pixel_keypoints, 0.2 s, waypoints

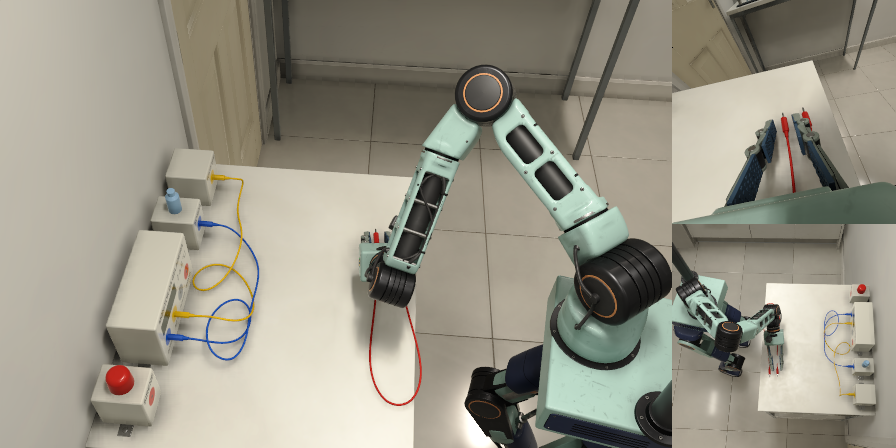R 88 33 1479, -3 -26 97, 100 -1 3, 31. Base. Camera 1184, 1 -64 -77

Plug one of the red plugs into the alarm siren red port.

R545548507529522507552522507 B500500500
